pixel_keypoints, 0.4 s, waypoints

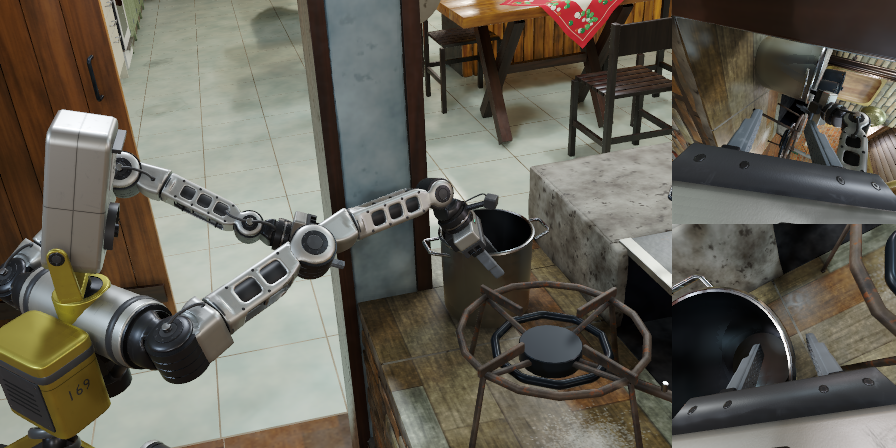R 333 81 1552, 65 68 33, -7 48 -87, 60. L 15 58 1600, 97 25 9, 26 -84 -48, 60. Camera 1016, -10 -87 -48

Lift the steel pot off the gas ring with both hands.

R596462475 L452518500
